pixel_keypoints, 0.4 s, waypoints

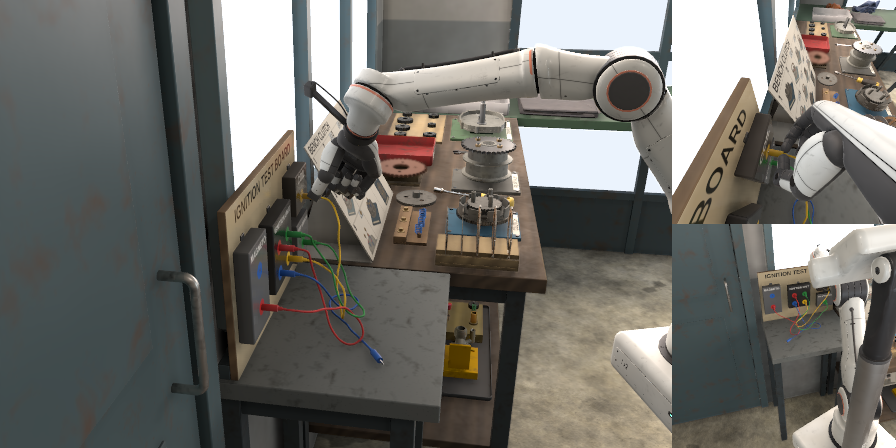R -42 -47 1432, -51 81 29, 32 -14 94, 0, tips 23 53 154, 26 78 156, 9 62 96, -14 58 86, -30 58 77. Base. Camera 724, -1 -91 -41

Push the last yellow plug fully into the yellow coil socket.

R505391500473465500477463500t503508497i501493497m500500501r500500500l501499501 B500500500
